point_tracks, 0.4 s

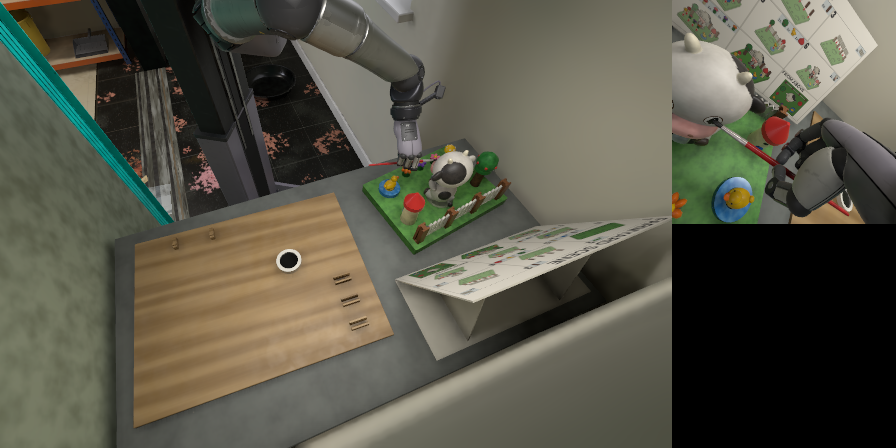R 171 -143 747, 2 43 90, 12 89 -43, 0, tips 14 30 90, 16 44 92, 5 38 54, -8 36 48. Base. Camera 702, 1 -54 -84
0: (416.8, 127.9, 0.639)
1: (405.1, 160.0, 0.751)
2: (406.9, 166.8, 0.742)
3: (0.014, 0.030, 0.090)
4: (0.016, 0.044, 0.092)
5: (0.005, 0.038, 0.054)
6: (-0.008, 0.036, 0.048)
base: (0.000, 0.000, 0.000)

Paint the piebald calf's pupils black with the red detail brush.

0: (416.8, 127.7, 0.638)
1: (405.1, 159.9, 0.751)
2: (406.9, 166.7, 0.742)
3: (0.016, 0.034, 0.088)
4: (0.017, 0.040, 0.089)
